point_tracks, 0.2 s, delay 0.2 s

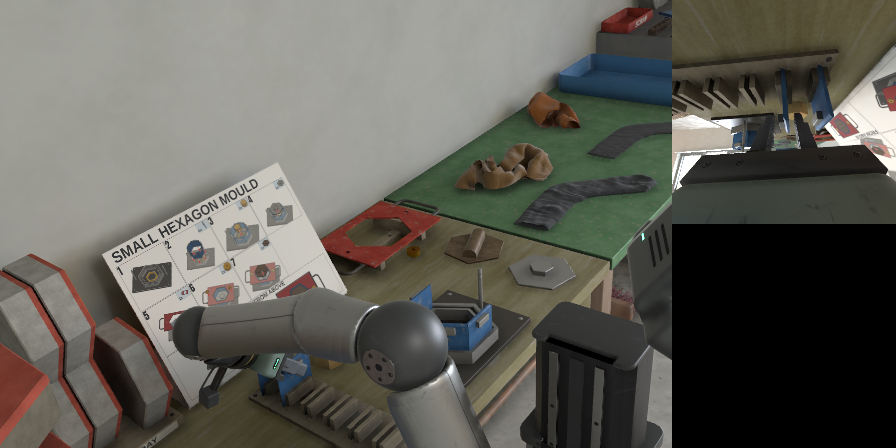R -74 232 1261, 54 34 77, -75 -23 62, 28. Base. Camera 1660, -11 -88 -46
0: (244.3, 348.0, 1.169)
1: (300.5, 368.9, 1.246)
2: (279.5, 358.8, 1.276)
base: (0.000, 0.000, 0.000)

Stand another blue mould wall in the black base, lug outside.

0: (245.5, 348.4, 1.171)
1: (295.4, 366.3, 1.257)
2: (286.5, 362.0, 1.270)
